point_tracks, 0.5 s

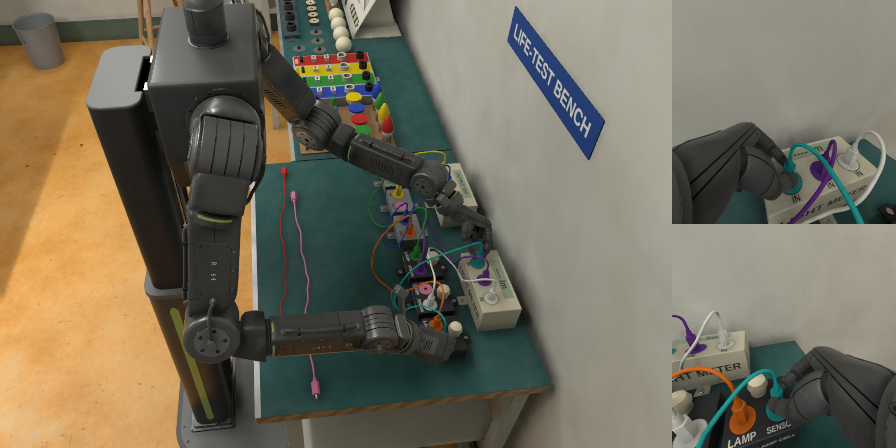R 219 233 1163, 32 12 94, 88 33 -34, 2, tips 15 28 104, 14 48 105, 6 38 52, -9 36 47, -19 36 42. L 320 68 1273, 8 99 8, -99 9 -8, 1, tips 14 -30 104, 13 -51 105, 6 -37 53, -8 -36 47, -18 -35 42. Base. Camera 1050, 0 -70 -71
0: (432.7, 341.2, 1.050)
1: (436.6, 334.5, 1.167)
2: (446.8, 338.9, 1.159)
3: (0.015, 0.028, 0.104)
4: (0.014, 0.048, 0.105)
5: (0.006, 0.038, 0.052)
6: (-0.009, 0.036, 0.047)
7: (-0.019, 0.036, 0.042)
10: (474.0, 199.8, 1.264)
11: (472.8, 253.5, 1.272)
12: (481.9, 252.6, 1.274)
13: (0.014, -0.030, 0.104)
14: (0.013, -0.051, 0.105)
15: (0.006, -0.037, 0.053)
16: (-0.008, -0.036, 0.047)
17: (-0.018, -0.035, 0.042)
base: (0.000, 0.000, 0.000)

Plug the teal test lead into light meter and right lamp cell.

0: (431.6, 344.3, 1.060)
1: (435.8, 337.6, 1.176)
2: (445.0, 341.5, 1.170)
3: (0.017, 0.060, 0.087)
4: (0.020, 0.017, 0.086)
6: (-0.009, 0.037, 0.046)
7: (-0.018, 0.035, 0.043)
10: (472.7, 203.4, 1.271)
11: (471.5, 256.7, 1.279)
12: (480.1, 256.0, 1.281)
13: (0.017, -0.061, 0.087)
14: (0.019, -0.021, 0.088)
16: (-0.009, -0.036, 0.047)
17: (-0.018, -0.034, 0.043)
